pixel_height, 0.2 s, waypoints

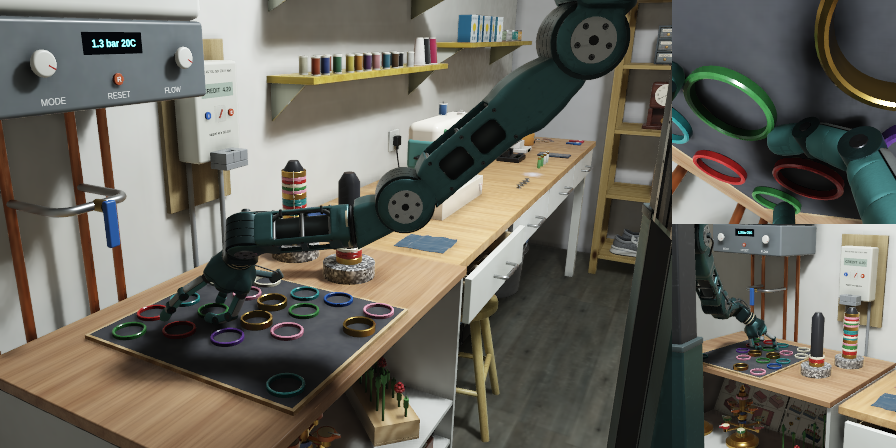R -240 509 1038, -43 89 13, -10 10 -99, 92, tips 0 -76 153, -2 -1 144, -73 42 153. Base. Camera 523, 0 30 96, 100 0 0

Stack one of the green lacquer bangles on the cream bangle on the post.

R209318014499501501483t500513499i499499499m500500500 B499500500
